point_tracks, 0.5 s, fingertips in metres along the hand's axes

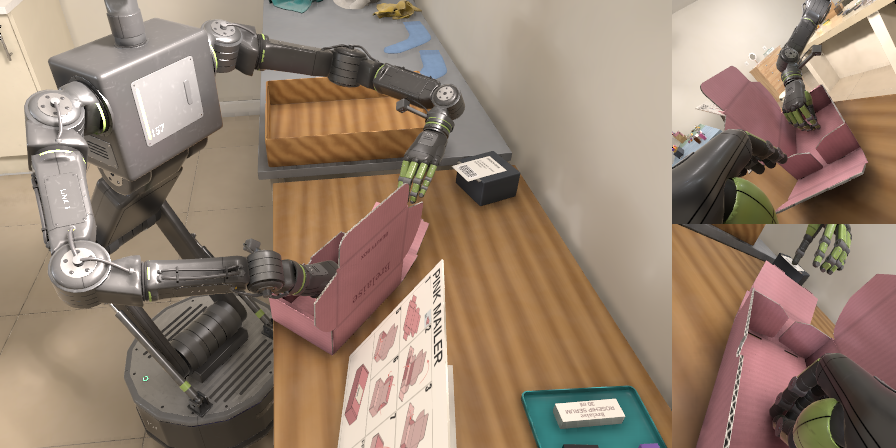R -12 156 1150, 20 68 70, 80 -52 29, 0, tips 14 45 122, 21 54 126, 3 51 125, -13 51 122, -28 53 109. L 166 -74 1249, -14 93 35, 46 -25 85, 86, tips 15 4 124, 21 -95 127, 4 -98 125, -13 -98 122, -28 -99 105. Base. Camera 1639, -3 -78 -62
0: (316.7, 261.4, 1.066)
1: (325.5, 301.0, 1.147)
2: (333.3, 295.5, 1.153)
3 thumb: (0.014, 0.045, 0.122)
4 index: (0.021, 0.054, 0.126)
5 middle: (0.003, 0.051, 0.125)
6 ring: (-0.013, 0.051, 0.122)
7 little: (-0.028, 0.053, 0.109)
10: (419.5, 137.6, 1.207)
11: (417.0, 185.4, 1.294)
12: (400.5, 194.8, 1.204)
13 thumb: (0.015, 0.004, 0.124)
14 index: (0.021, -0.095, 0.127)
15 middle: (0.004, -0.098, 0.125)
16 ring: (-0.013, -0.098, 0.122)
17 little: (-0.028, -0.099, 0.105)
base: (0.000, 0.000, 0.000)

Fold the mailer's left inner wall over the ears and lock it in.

0: (316.6, 267.5, 1.076)
1: (325.4, 306.5, 1.157)
2: (333.1, 301.0, 1.163)
3 thumb: (0.019, 0.080, 0.102)
4 index: (0.019, 0.033, 0.115)
5 middle: (0.005, 0.039, 0.119)
7 little: (-0.028, 0.054, 0.109)
10: (426.6, 137.4, 1.266)
11: (420.7, 185.1, 1.336)
12: (408.3, 189.7, 1.275)
13 thumb: (0.015, -0.011, 0.124)
14 index: (0.021, -0.079, 0.126)
15 middle: (0.004, -0.082, 0.125)
16 ring: (-0.012, -0.082, 0.122)
17 little: (-0.027, -0.084, 0.109)
